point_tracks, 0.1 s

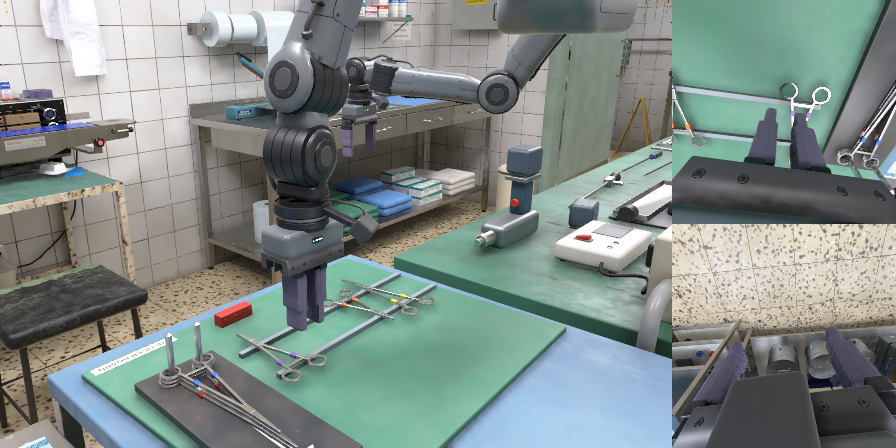R 64 -204 1599, 1 95 31, 62 -25 74, 94. L -39 116 744, 1 95 31, -69 23 -68, 20. Base. Camera 1278, -1 -95 -31
0: (358.3, 103.7, 1.562)
1: (345.8, 151.6, 1.557)
2: (370.4, 145.0, 1.642)
10: (301.7, 224.2, 0.707)
11: (293.0, 319.2, 0.731)
12: (315.7, 308.7, 0.758)
base: (0.000, 0.000, 0.000)

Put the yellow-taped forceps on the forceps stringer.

0: (358.3, 103.7, 1.562)
1: (345.7, 151.6, 1.557)
2: (370.4, 145.0, 1.642)
10: (316.9, 212.8, 0.751)
11: (308.3, 302.8, 0.774)
12: (329.0, 293.4, 0.802)
